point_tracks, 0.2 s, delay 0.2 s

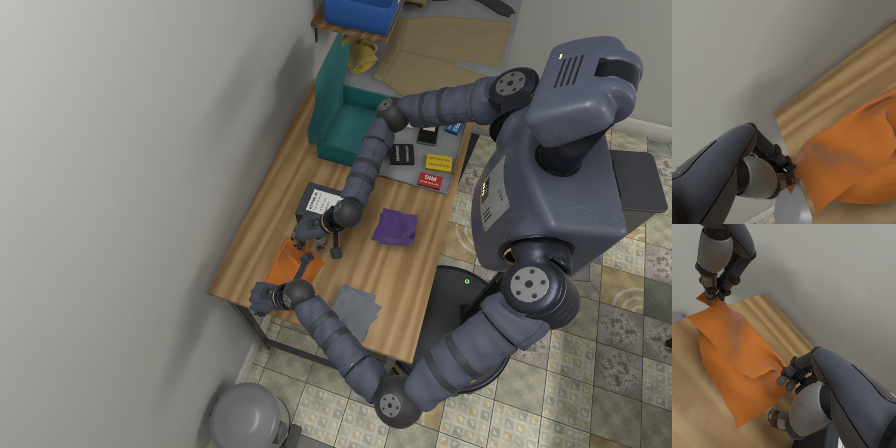R -73 65 1257, 1 46 89, -99 -9 6, 31, tips 15 24 125, 22 69 125, 4 70 125, -13 70 122, -28 73 110. L -175 210 1180, 2 46 89, 95 27 -16, 0, tips 14 -40 125, 22 -51 126, 5 -49 125, -13 -47 121, -27 -49 109. Base. Camera 1217, -1 -46 -89
0: (306.7, 227.0, 1.150)
1: (318.3, 246.5, 1.255)
2: (300.9, 244.8, 1.258)
3: (0.015, 0.024, 0.125)
4: (0.022, 0.069, 0.125)
5: (0.004, 0.070, 0.125)
6: (-0.013, 0.070, 0.122)
7: (-0.028, 0.073, 0.110)
10: (263.3, 285.4, 1.074)
11: (273.9, 301.3, 1.179)
12: (267.1, 299.1, 1.182)
13: (0.014, -0.040, 0.125)
14: (0.022, -0.051, 0.126)
15: (0.005, -0.049, 0.125)
16: (-0.013, -0.047, 0.121)
17: (-0.027, -0.049, 0.109)
base: (0.000, 0.000, 0.000)

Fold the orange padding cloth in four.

0: (307.9, 231.7, 1.155)
1: (319.4, 251.2, 1.260)
2: (302.2, 248.6, 1.264)
3: (0.015, 0.024, 0.124)
4: (0.022, 0.069, 0.126)
5: (0.004, 0.070, 0.126)
6: (-0.013, 0.071, 0.122)
7: (-0.028, 0.073, 0.109)
13: (0.017, -0.061, 0.117)
14: (0.020, -0.039, 0.121)
15: (0.005, -0.044, 0.122)
